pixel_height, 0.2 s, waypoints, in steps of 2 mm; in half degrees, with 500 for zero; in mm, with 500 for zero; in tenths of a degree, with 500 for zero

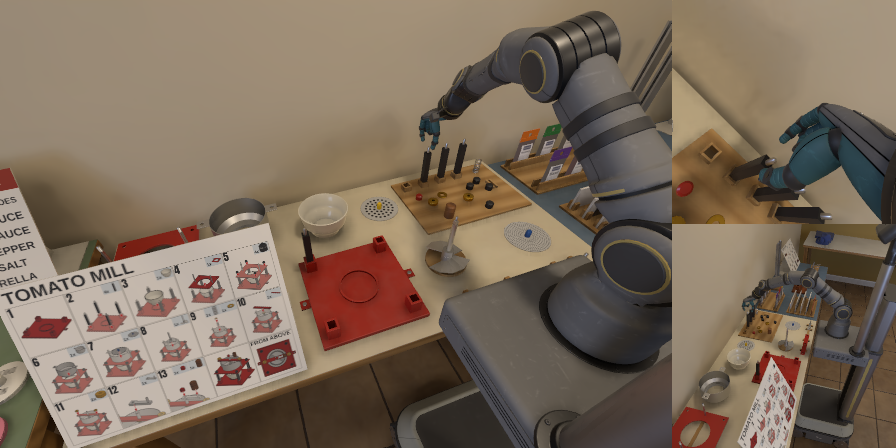R 236 461 824, -1 100 -1, -35 1 94, 25, tips 13 14 105, 13 65 105, 6 37 62. Base. Camera 1409, -4 68 73, 100 6 0

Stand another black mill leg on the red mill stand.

R429140472501505500499t500500500i500500500m500500499 B501499500
